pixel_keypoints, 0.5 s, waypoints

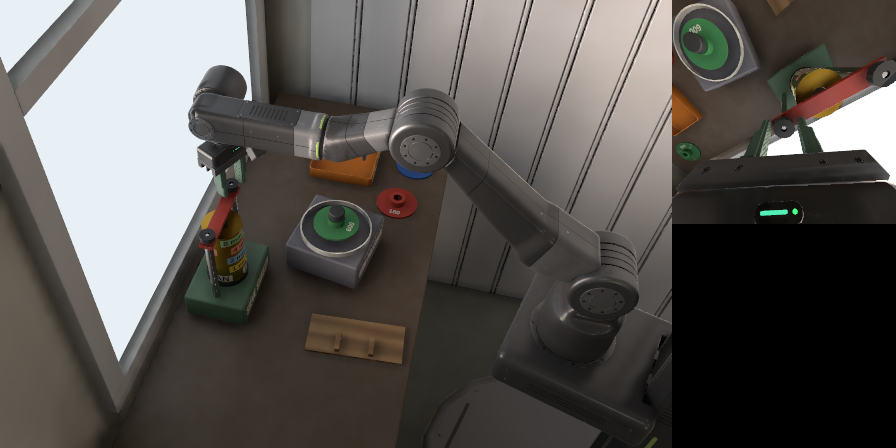R -206 -80 1384, -3 66 75, -64 57 -52, 38. Camera 1250, 3 -66 -75

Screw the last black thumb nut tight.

R390370501400430498390447504
